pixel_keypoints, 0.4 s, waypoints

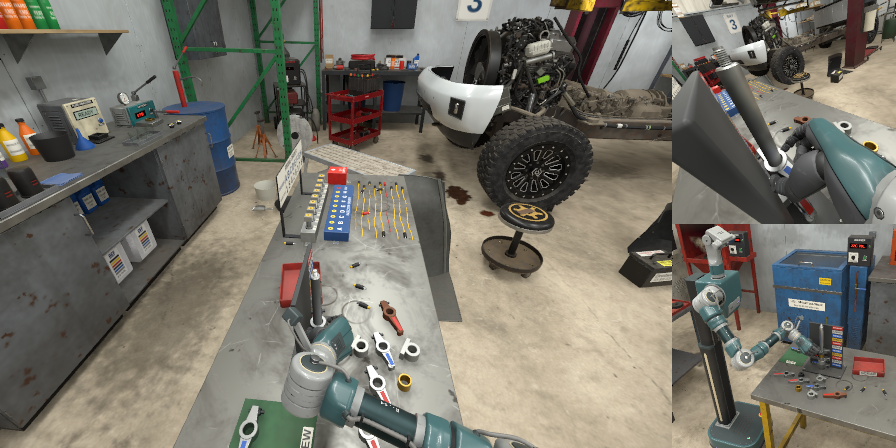R -36 237 689, -38 16 91, 86 -31 41, 23, tips 15 21 124, 15 75 126, 6 43 69, -10 42 60, -22 40 54. Base. Camera 1508, 0 -84 -55

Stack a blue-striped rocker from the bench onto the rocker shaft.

R504663498475656496493642501t501492500i500500500m500500505r500499504l501499503 B500500500
